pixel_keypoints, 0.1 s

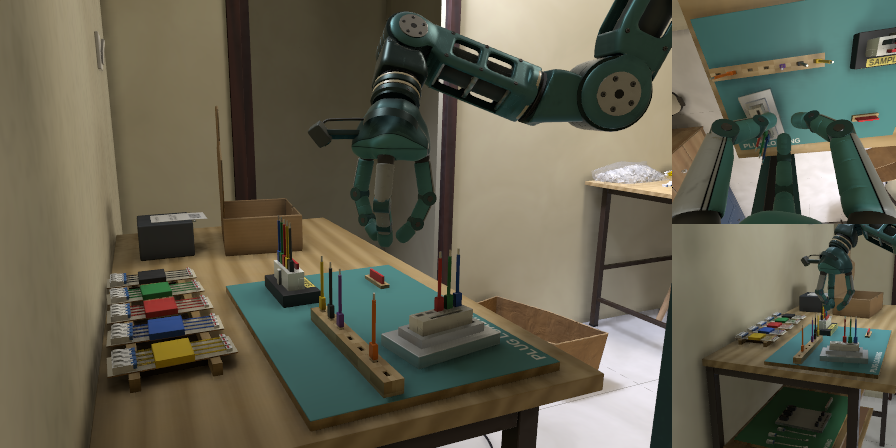R 66 9 662, -2 98 21, 26 -20 94, 21, tips 0 -19 152, 16 9 152, -16 9 152. Base. Camera 302, -1 -98 -21

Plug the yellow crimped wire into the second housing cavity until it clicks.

R543369513538517512540506513t500500500i500500500m500500500
